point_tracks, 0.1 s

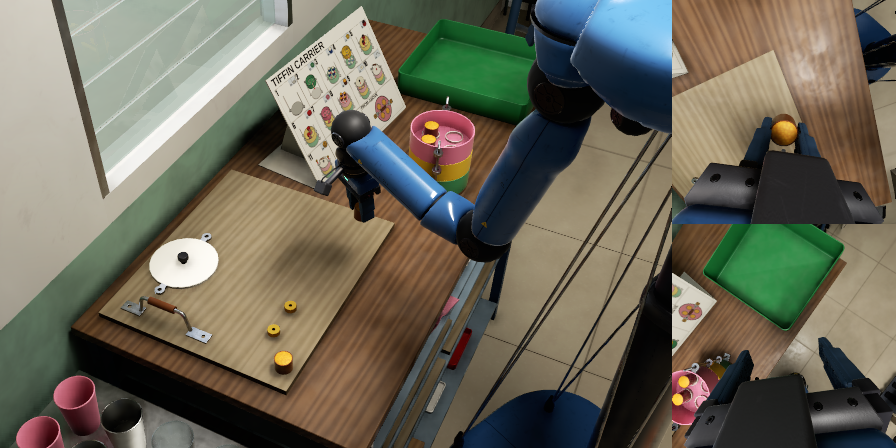R 510 -450 1917, -13 39 91, 95 -21 23, 94. L 54 -32 1684, 12 65 75, 51 61 -61, 35. Base. Camera 2122, 0 -73 -68
0: (569.2, 2.1, 1.808)
1: (527.7, 38.2, 1.904)
2: (570.2, 30.6, 1.930)
10: (355.2, 167.3, 1.594)
11: (367.7, 215.6, 1.667)
12: (353.8, 200.0, 1.700)
base: (0.000, 0.000, 0.000)

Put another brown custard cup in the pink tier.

0: (569.2, 2.1, 1.807)
1: (527.7, 38.2, 1.903)
2: (570.2, 30.6, 1.930)
10: (367.0, 146.9, 1.615)
11: (378.0, 194.2, 1.692)
12: (364.6, 179.6, 1.722)
